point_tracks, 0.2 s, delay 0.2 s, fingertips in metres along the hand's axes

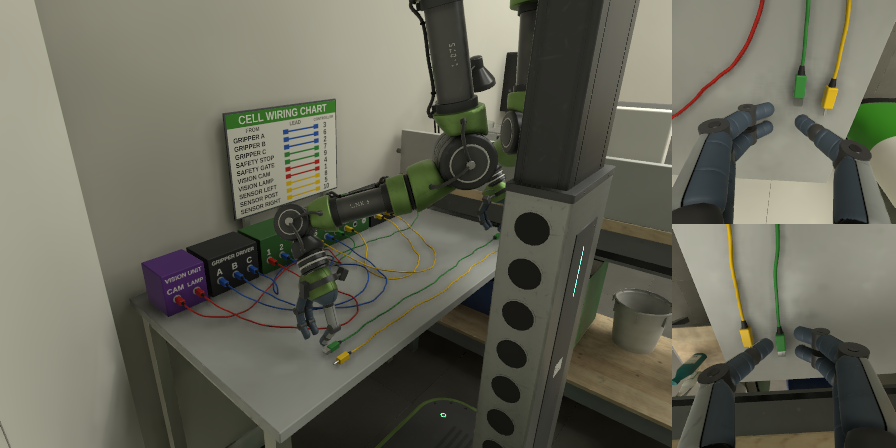R 512 6 1414, 4 91 42, -74 -26 62, 23, tips 0 -20 145, 12 19 147, -12 19 147. L -39 228 903, -3 93 36, 69 28 -67, 23, tips 0 21 145, 12 -19 147, -12 -19 147. Base. Camera 1397, -2 -93 -38
0: (497.9, 190.2, 1.363)
1: (499.8, 226.7, 1.401)
2: (487.1, 223.2, 1.427)
3 thumb: (0.000, -0.020, 0.145)
4 index: (0.012, 0.019, 0.147)
5 middle: (-0.012, 0.019, 0.147)
10: (317.2, 281.7, 0.861)
11: (323.0, 337.9, 0.889)
12: (309.3, 328.6, 0.918)
13 thumb: (0.000, 0.021, 0.145)
14 index: (0.012, -0.019, 0.147)
15 middle: (-0.012, -0.019, 0.147)
base: (0.000, 0.000, 0.000)

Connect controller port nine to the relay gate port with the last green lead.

0: (498.8, 190.4, 1.365)
1: (500.6, 226.9, 1.403)
2: (487.8, 223.4, 1.429)
3 thumb: (0.000, -0.021, 0.146)
5 middle: (-0.012, 0.020, 0.147)
10: (318.8, 280.6, 0.862)
11: (324.3, 336.8, 0.890)
12: (310.6, 327.5, 0.918)
14 index: (0.012, -0.019, 0.146)
base: (-0.005, -0.026, -0.001)
